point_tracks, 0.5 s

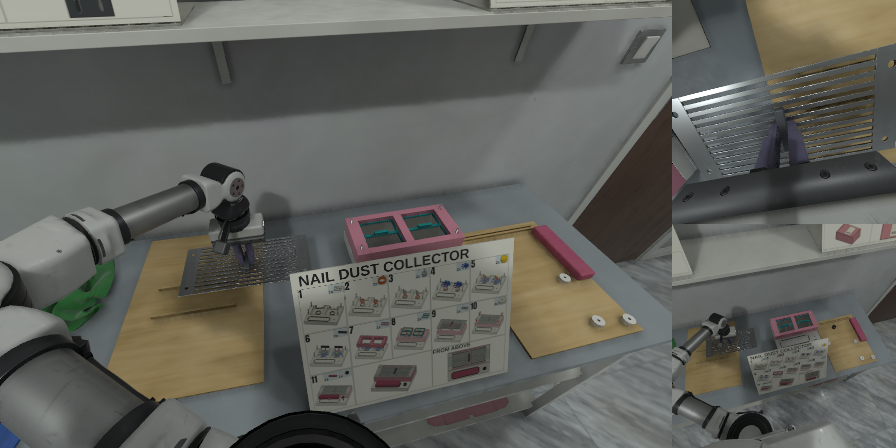R -215 83 721, 0 72 69, -98 13 -14, 11. Base. Camera 673, 0 -72 -70
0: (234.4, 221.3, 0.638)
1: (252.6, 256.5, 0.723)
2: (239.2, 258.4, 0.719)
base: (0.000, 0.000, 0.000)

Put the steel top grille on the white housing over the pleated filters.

0: (288.2, 201.3, 0.647)
1: (297.7, 238.7, 0.731)
2: (289.5, 239.8, 0.729)
